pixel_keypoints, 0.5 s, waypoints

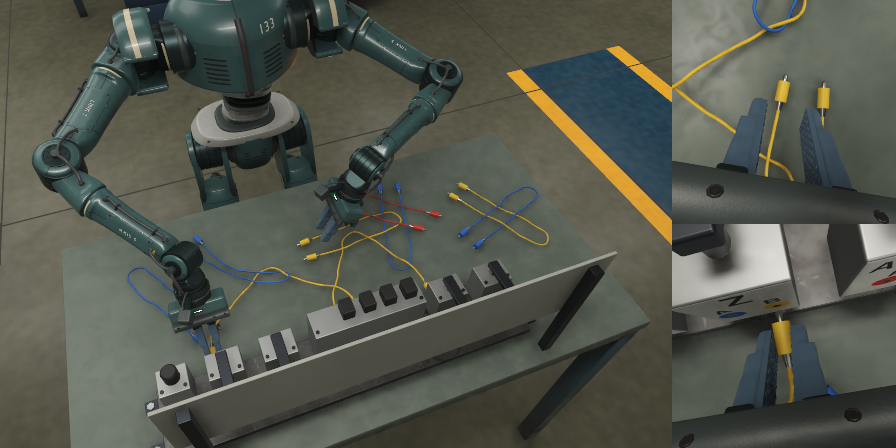R -257 258 1075, 18 90 39, -94 28 -21, 13. L -29 16 1211, -45 68 58, -34 -73 59, 28. Base. Camera 1056, 0 -62 -78

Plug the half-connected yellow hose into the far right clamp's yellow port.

R362623489383694488374699491 L510469524484510522490533523 B500500500
